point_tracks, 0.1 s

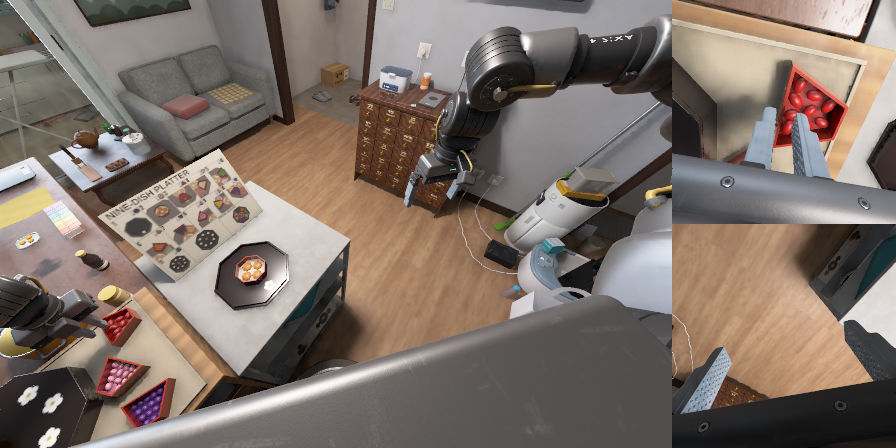R 238 -67 565, 0 61 79, -97 19 -15, 110. L -599 261 558, 0 61 79, 61 -63 49, 17. Base. Head -14 52. Camera 769, 0 -61 -79
0: (448.3, 156.0, 0.470)
1: (452.4, 192.1, 0.574)
2: (405.4, 200.9, 0.555)
10: (45.5, 313.7, 0.463)
11: (103.0, 321.6, 0.567)
12: (86.1, 334.3, 0.549)
base: (0.000, 0.000, 0.000)
head: (-0.240, 0.911)

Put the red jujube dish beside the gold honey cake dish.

0: (448.2, 156.0, 0.470)
1: (452.3, 192.1, 0.574)
2: (405.4, 200.9, 0.556)
10: (55.6, 316.7, 0.480)
11: (109.6, 323.7, 0.584)
12: (93.4, 336.1, 0.566)
base: (0.000, 0.000, -0.001)
